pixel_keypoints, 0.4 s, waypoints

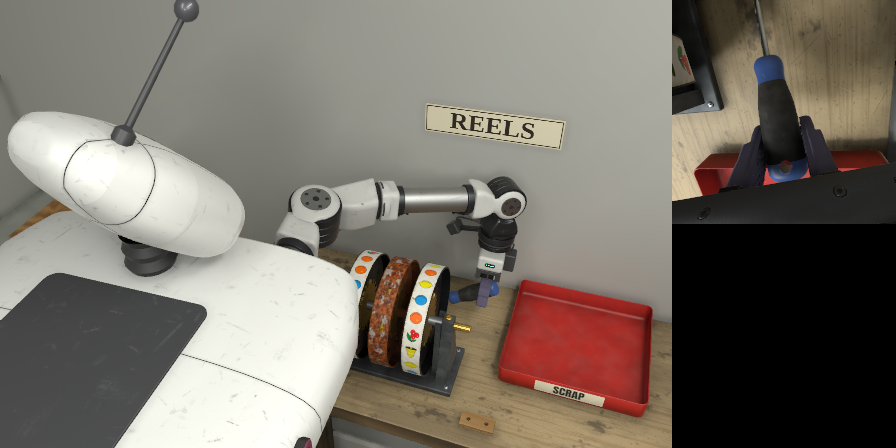R 299 145 1332, -7 86 50, 30 -46 83, 32. Base. Camera 1009, -6 -79 -60

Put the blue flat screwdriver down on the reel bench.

R657560519649643516652625512 B500500500
